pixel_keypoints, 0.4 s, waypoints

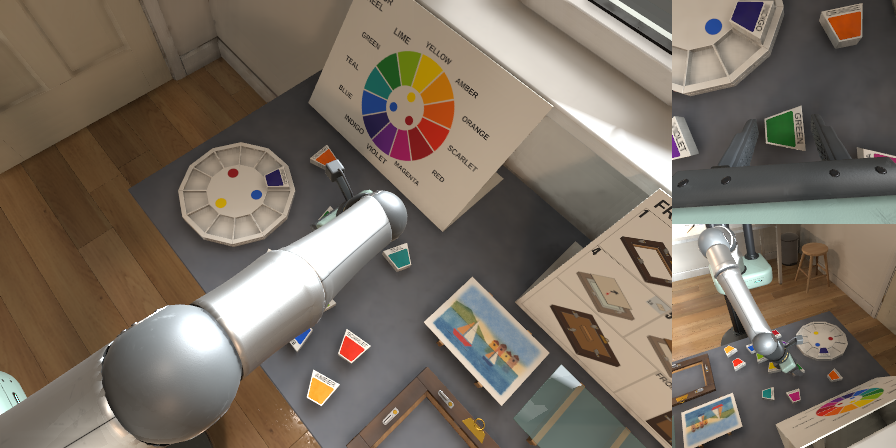R -12 -10 821, -34 0 94, 78 -55 28, 58. Camera 771, 3 -42 -91

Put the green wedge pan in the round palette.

R515491504485499511501483497
